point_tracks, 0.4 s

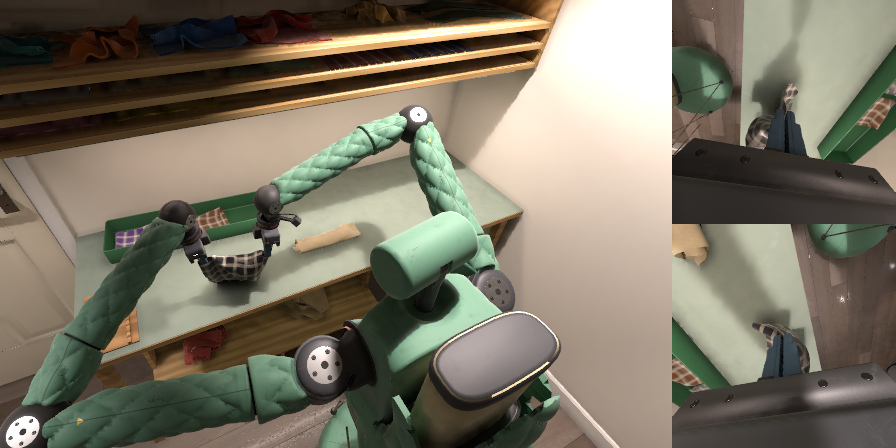R -221 90 1174, -15 76 63, 36 64 -68, 2. L -402 107 1104, 2 60 80, -44 -72 54, 2. Base. Camera 1045, 4 -74 -68
0: (267.4, 222.7, 1.098)
1: (265.6, 248.7, 1.181)
2: (267.2, 253.4, 1.166)
10: (188.3, 235.7, 1.007)
11: (200.9, 255.4, 1.110)
12: (202.8, 261.1, 1.098)
base: (0.000, 0.000, 0.000)

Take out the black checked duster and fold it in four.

0: (274.9, 210.6, 1.068)
1: (271.7, 238.7, 1.150)
2: (273.6, 242.9, 1.136)
10: (191.3, 230.2, 0.981)
11: (205.1, 253.7, 1.078)
12: (206.7, 258.6, 1.066)
base: (0.000, 0.000, 0.001)
